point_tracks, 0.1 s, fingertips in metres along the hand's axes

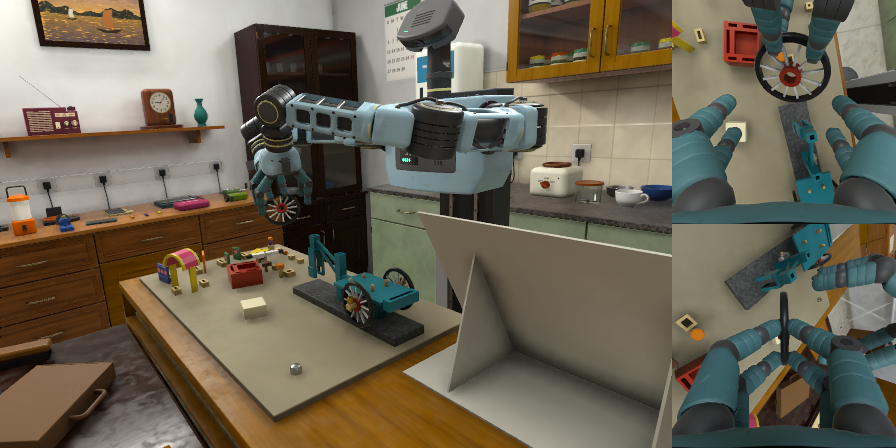R -141 -68 1048, 31 82 -48, -2 -50 -87, 2, tips 18 -8 130, 19 9 131, -19 9 131, -19 -9 131. L -121 -54 973, -2 80 60, 91 -24 34, 88, tips 19 52 131, 19 -52 131, -19 -53 131, -19 53 131. Base. Camera 404, -6 -97 -23
0: (265.2, 157.9, 1.105)
1: (277.5, 197.5, 1.058)
2: (276.3, 192.5, 1.039)
3 thumb: (0.018, -0.008, 0.130)
4 index: (0.019, 0.009, 0.131)
5 middle: (-0.019, 0.009, 0.131)
6 ring: (-0.019, -0.009, 0.131)
10: (278.3, 151.4, 0.901)
11: (303.9, 194.1, 0.992)
12: (258.1, 204.6, 0.954)
13 thumb: (0.019, 0.052, 0.131)
14 index: (0.019, -0.052, 0.131)
15 middle: (-0.019, -0.053, 0.131)
16 ring: (-0.019, 0.053, 0.131)
base: (0.000, 0.000, 0.000)

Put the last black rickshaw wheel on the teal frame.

0: (265.4, 176.8, 1.121)
1: (281.9, 213.2, 1.067)
2: (278.4, 209.5, 1.050)
3 thumb: (0.018, 0.006, 0.123)
4 index: (0.019, -0.013, 0.118)
5 middle: (-0.019, -0.013, 0.118)
6 ring: (-0.019, 0.013, 0.118)
10: (277.4, 159.3, 0.884)
11: (298.5, 199.8, 0.982)
12: (262.8, 216.3, 0.928)
13 thumb: (0.019, 0.047, 0.131)
14 index: (0.019, -0.046, 0.131)
15 middle: (-0.019, -0.048, 0.131)
16 ring: (-0.019, 0.047, 0.131)
